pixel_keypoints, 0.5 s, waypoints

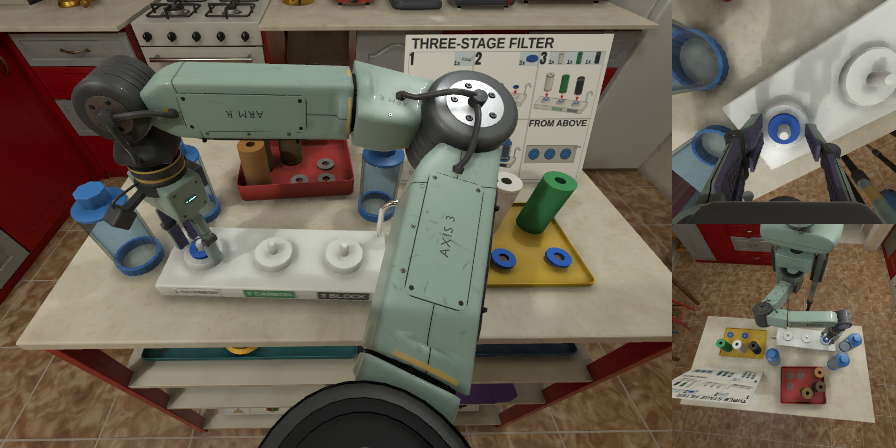R -227 31 514, 0 67 75, 84 41 -36, 54. Base. Head 13 48. Camera 473, 0 -67 -74

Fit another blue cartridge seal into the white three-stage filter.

R328418443 E499500
